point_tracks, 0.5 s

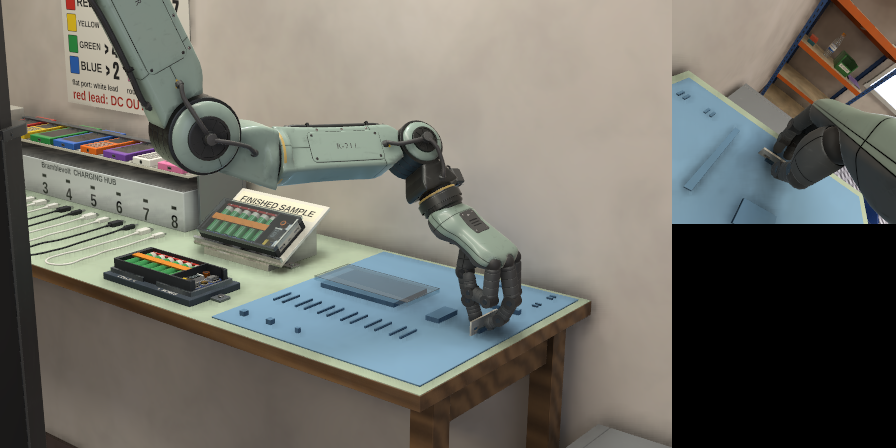R 218 131 1603, 0 96 28, 76 18 -62, 14, tips 20 40 149, 31 72 150, 8 72 150, -13 48 80. Camera 596, 0 -96 -28
0: (487.6, 233.7, 1.570)
1: (474.9, 309.9, 1.613)
2: (494.4, 315.1, 1.593)
3: (0.020, 0.040, 0.149)
4: (0.031, 0.072, 0.150)
5: (0.008, 0.072, 0.150)
6: (-0.013, 0.048, 0.080)

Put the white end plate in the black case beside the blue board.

0: (487.5, 234.1, 1.570)
1: (477.9, 311.0, 1.610)
2: (491.3, 314.6, 1.596)
3: (0.020, 0.046, 0.149)
4: (0.031, 0.067, 0.150)
5: (0.008, 0.067, 0.150)
